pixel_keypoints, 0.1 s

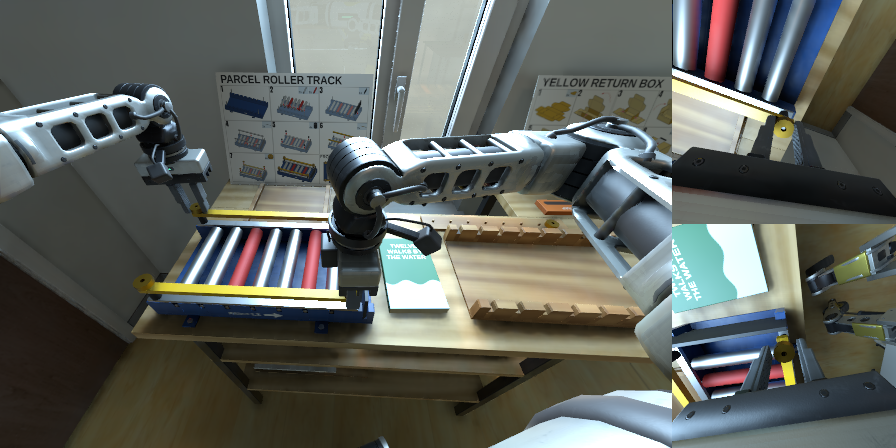R 26 103 394, 0 73 69, 2 69 -73, 35. L -306 -39 543, 1 72 69, -99 7 -7, 25. Base. Head -17 44. Camera 447, 0 -72 -69

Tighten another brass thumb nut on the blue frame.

R519518500514574500516620500 L334397500350473501367471500 B500500500 E500500
